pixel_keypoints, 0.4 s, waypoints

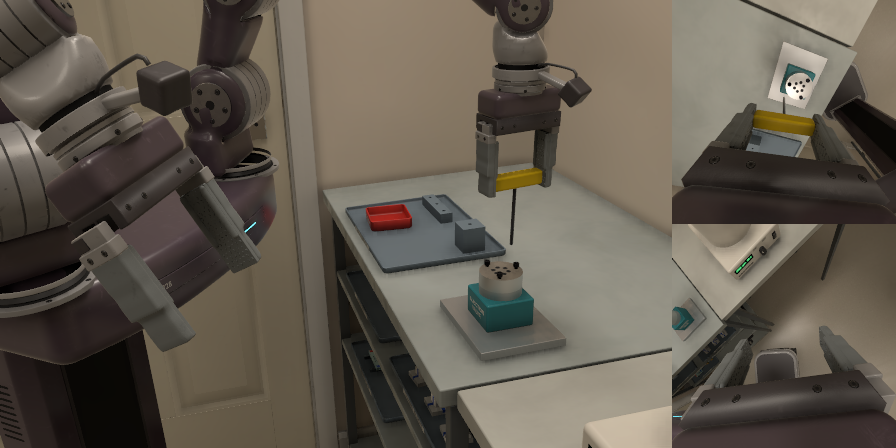R -95 47 487, 53 81 23, -33 45 -83, 94. L 238 -57 881, 5 92 38, -94 18 -30, 75. Base. Camera 503, -7 -92 -38

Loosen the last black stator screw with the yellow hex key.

R274389503407537502331660502 L661300603629422622688421575 B500500500
